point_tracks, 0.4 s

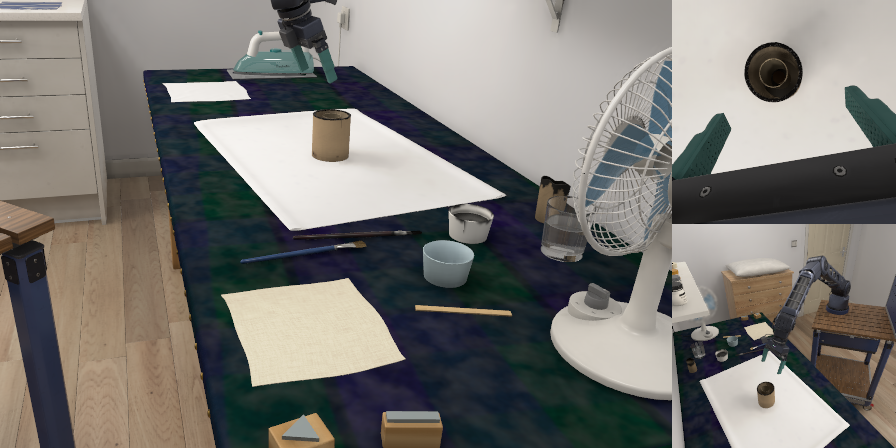R -42 -336 1411, 31 75 59, 54 38 -75, 110. Camera 1269, 4 -90 -43
0: (296.9, 18.1, 1.340)
1: (300.9, 63.6, 1.460)
2: (331.4, 75.5, 1.362)

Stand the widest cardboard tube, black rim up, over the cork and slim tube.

0: (296.1, 17.4, 1.338)
1: (300.0, 63.1, 1.458)
2: (330.5, 74.9, 1.360)
